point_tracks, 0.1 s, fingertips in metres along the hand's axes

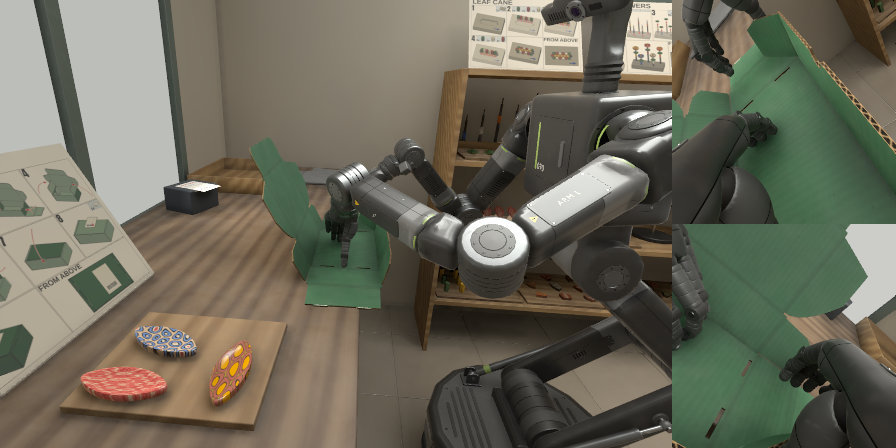R 54 -38 1064, -24 91 35, -97 -23 -7, 69, tips 14 3 124, 21 86 125, 4 88 125, -12 89 121, -27 87 109. L 19 68 894, -12 93 34, -1 34 -94, 96, tips 15 18 118, 20 -117 117, 4 -117 116, -12 -119 114, -28 -115 94. Base. Camera 1167, 4 -93 -35
0: (364.7, 170.3, 1.022)
1: (368.4, 213.5, 1.067)
2: (338.7, 206.4, 1.061)
3 thumb: (0.014, 0.003, 0.124)
4 index: (0.021, 0.086, 0.125)
5 middle: (0.004, 0.088, 0.125)
6 ring: (-0.012, 0.089, 0.121)
7 little: (-0.027, 0.087, 0.109)
10: (349.4, 204.2, 0.853)
11: (343.1, 261.7, 0.840)
12: (342.7, 241.9, 0.949)
13 thumb: (0.015, 0.018, 0.118)
14 index: (0.020, -0.117, 0.117)
15 middle: (0.004, -0.117, 0.116)
16 ring: (-0.012, -0.119, 0.114)
17 little: (-0.028, -0.115, 0.094)
base: (0.000, 0.000, 0.000)

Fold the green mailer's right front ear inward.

0: (354.6, 172.5, 0.989)
1: (363.0, 216.1, 1.032)
2: (334.0, 212.5, 1.030)
3 thumb: (0.015, 0.010, 0.124)
4 index: (0.021, 0.084, 0.125)
5 middle: (0.004, 0.087, 0.125)
6 ring: (-0.012, 0.082, 0.121)
7 little: (-0.027, 0.083, 0.109)
10: (349.2, 210.9, 0.862)
11: (343.6, 268.0, 0.842)
12: (343.0, 249.2, 0.953)
13 thumb: (0.015, 0.015, 0.120)
14 index: (0.021, -0.113, 0.119)
15 middle: (0.004, -0.118, 0.117)
17 little: (-0.028, -0.115, 0.093)
base: (0.000, 0.000, 0.001)
